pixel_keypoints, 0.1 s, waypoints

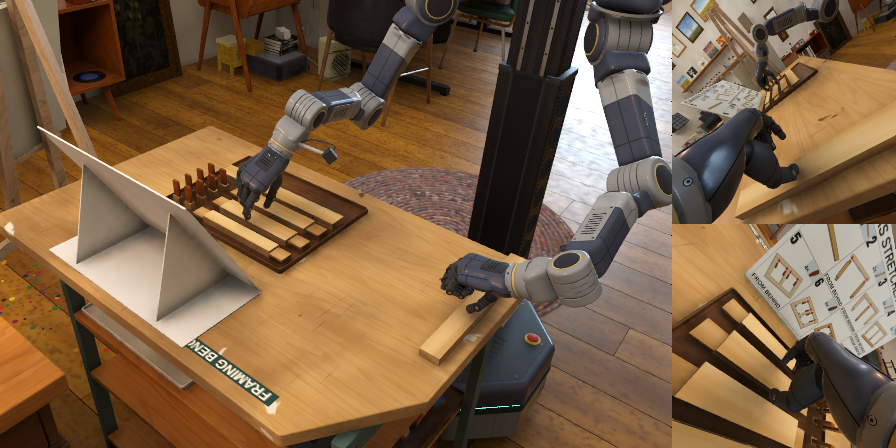R -169 -32 1328, -24 70 67, -62 43 -66, 28, tips 15 17 124, 15 76 125, 6 44 75, -10 40 66, -21 39 60. L 225 132 1124, -32 62 71, 71 66 -25, 28, tips 15 -18 124, 15 -77 125, 6 -44 74, -10 -40 66, -21 -39 60. Base. Camera 778, 3 -82 -56

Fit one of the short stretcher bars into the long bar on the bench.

R430413500430469501412484498t500500500i500500500m500500500r500500500l500500500 L653551503631623503609594504t499504501i500499500m500500500r500499499l500500500 B500500500
